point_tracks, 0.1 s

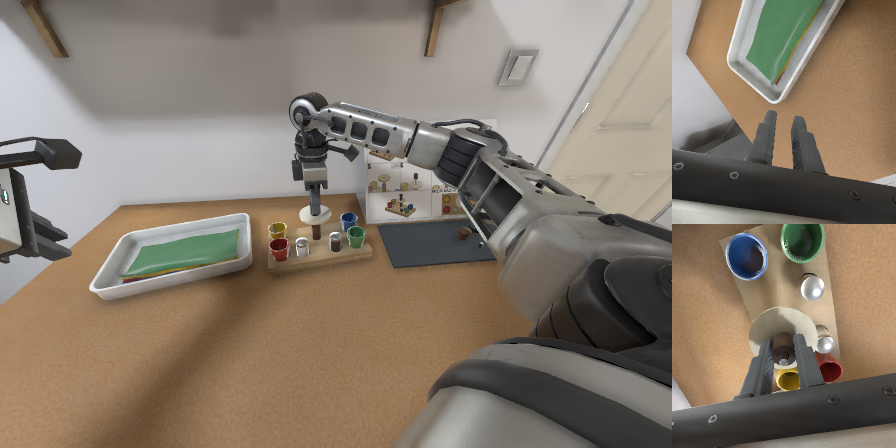R -50 -45 548, 0 79 61, 19 60 -78, 23. L -389 27 309, -29 44 85, 50 83 -25, 18. Base. Head -35 38. Camera 432, 0 -79 -61
0: (311.4, 156.8, 0.475)
1: (313.4, 199.9, 0.565)
2: (315.4, 209.3, 0.532)
10: (-49.4, 195.9, 0.207)
11: (55.4, 254.8, 0.304)
12: (50.3, 231.3, 0.314)
base: (0.000, 0.000, 0.000)
head: (-0.619, 0.658)

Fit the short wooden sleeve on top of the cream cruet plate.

0: (311.4, 156.8, 0.475)
1: (312.9, 197.5, 0.574)
2: (316.0, 212.0, 0.523)
10: (-49.4, 195.8, 0.206)
11: (55.4, 254.7, 0.304)
12: (50.2, 231.3, 0.314)
base: (0.000, 0.000, 0.001)
